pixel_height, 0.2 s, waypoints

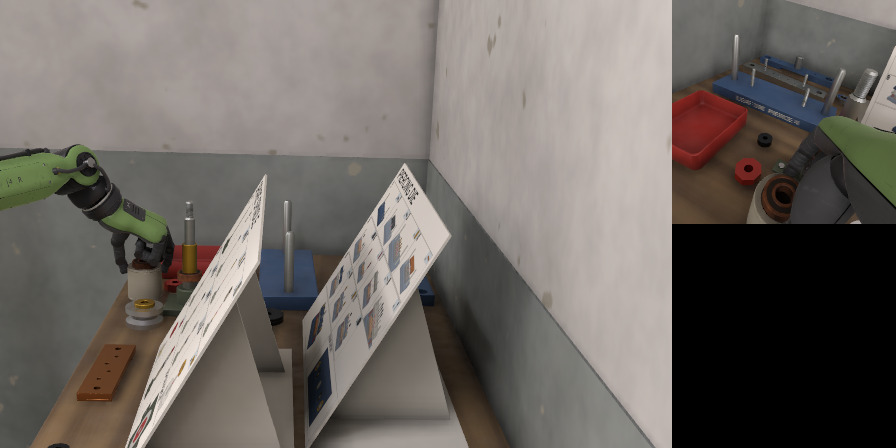R -302 454 1440, -6 94 34, 99 0 16, 32, tips 14 14 124, 15 78 126, 6 44 63, -10 42 56. Base. Camera 518, 1 25 97, 100 -3 0

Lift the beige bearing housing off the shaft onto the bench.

R144269056500499500485t502526495i503476495m500500500r500500500 B500500500
